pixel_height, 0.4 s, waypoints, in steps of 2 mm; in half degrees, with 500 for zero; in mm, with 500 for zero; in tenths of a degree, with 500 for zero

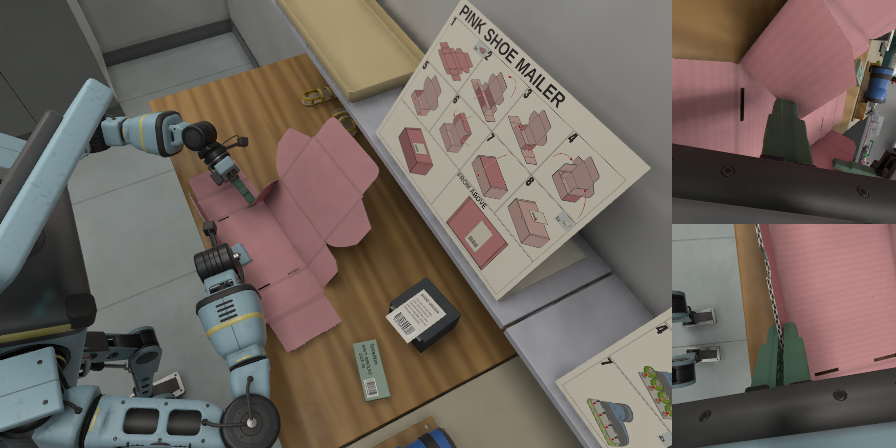R -255 1012 544, -9 88 46, 83 -18 52, 3. L -233 1037 761, 60 57 -56, 22 -80 -56, 0. Base. Camera 1905, 0 84 55, 100 0 0

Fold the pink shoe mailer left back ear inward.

R230265446499500500498 L222189431501500502501 B500500500
